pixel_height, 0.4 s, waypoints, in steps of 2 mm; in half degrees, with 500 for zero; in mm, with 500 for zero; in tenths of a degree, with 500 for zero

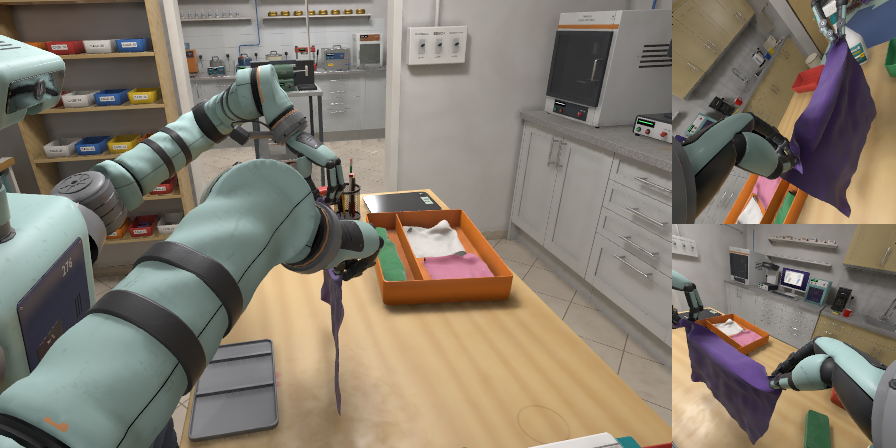R 1 260 446, -13 82 56, 95 -6 31, 0, tips 14 36 106, 18 46 106, 4 42 107. L -29 265 675, 6 100 -2, -92 6 38, 0, tips 13 -34 103, 17 -46 104, 4 -44 105. Base. Camera 1448, -1 41 91, 100 3 0

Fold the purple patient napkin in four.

R344249606500500500500t500517494i499489496m499493496 L323187603500500501501t501493497i500504499m500502499
